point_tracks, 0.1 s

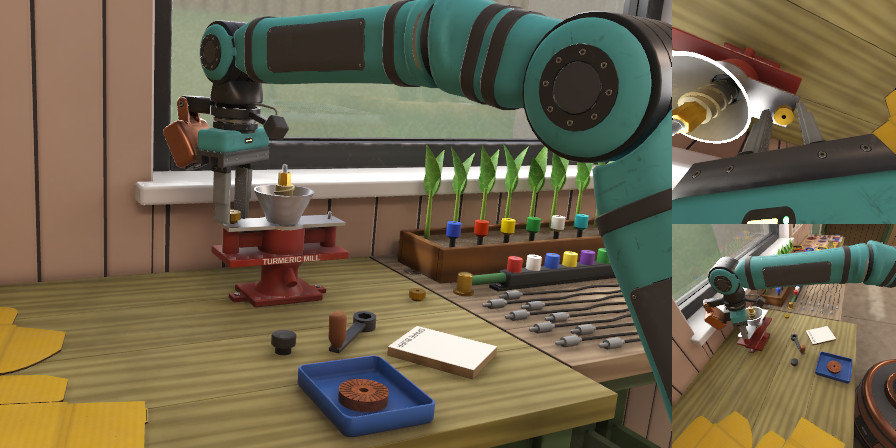R -150 -17 1066, -7 97 23, -48 17 -86, 35. Camera 372, 7 -97 -23
0: (233.9, 127.9, 1.038)
1: (242.2, 208.2, 1.090)
2: (219.3, 214.3, 1.042)

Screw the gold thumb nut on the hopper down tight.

0: (233.7, 127.7, 1.039)
1: (230.0, 206.8, 1.092)
2: (231.7, 215.3, 1.040)
